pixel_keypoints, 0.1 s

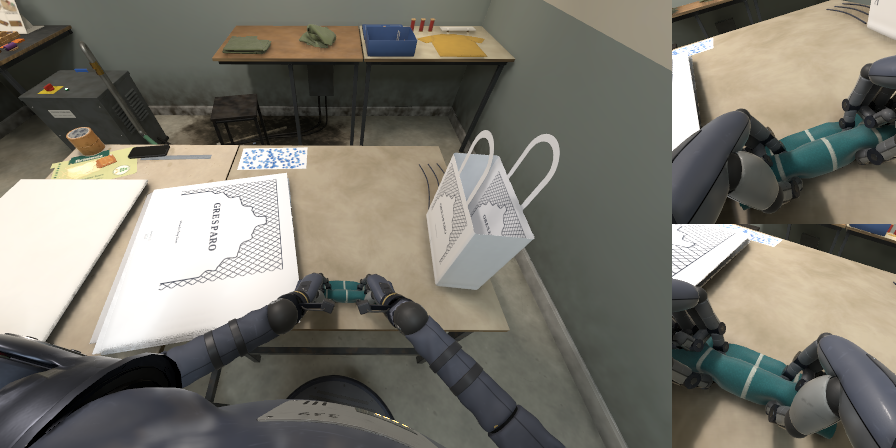R 69 210 752, -42 49 76, 2 -84 55, 9, tips 17 27 124, 16 60 125, 6 43 73, -10 41 65, -22 39 59. L -21 209 753, 42 51 75, -2 83 -55, 10, tips 17 -27 124, 16 -61 125, 7 -44 73, -10 -41 65, -21 -40 59. Base. Camera 742, 0 -60 -80

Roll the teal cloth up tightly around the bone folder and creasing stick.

R545585501522610505522599498t499509499i501491498m500500497r500500498l501501498 L472583502492608506492598499t499490498i501510498m500500497r500500497l501500498 B500500500
